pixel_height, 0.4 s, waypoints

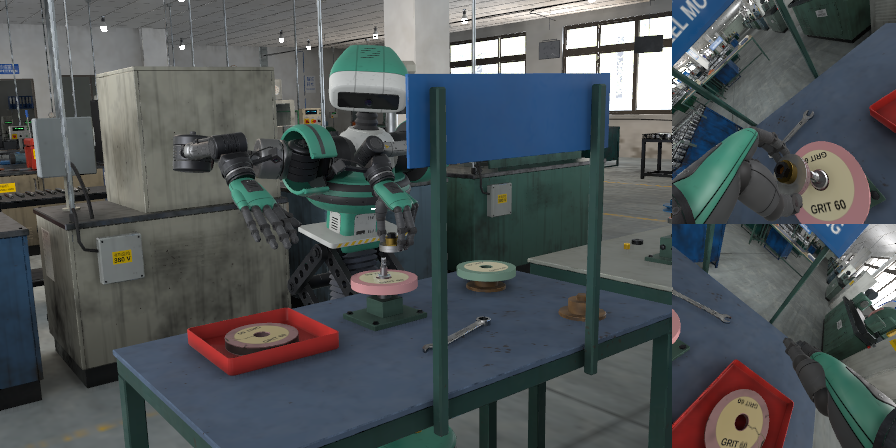R -150 264 1310, 0 100 0, 58 0 -82, 29, tips 55 104 75, 27 144 97, 4 153 102, -17 142 101, -39 121 88. L 118 301 1477, -1 100 1, -57 -1 82, 51, tips 15 -12 124, 24 -79 125, 6 -77 125, -10 -43 56, -22 -42 50. Base. Camera 475, -1 17 99, 100 4 0

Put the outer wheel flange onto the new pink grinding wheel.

R264244212500500500499t500500500i500500499m500500500r500503496l500502497 L383243174499500500485t501486499i500507500m500507499r500500500l500500500 B500500500
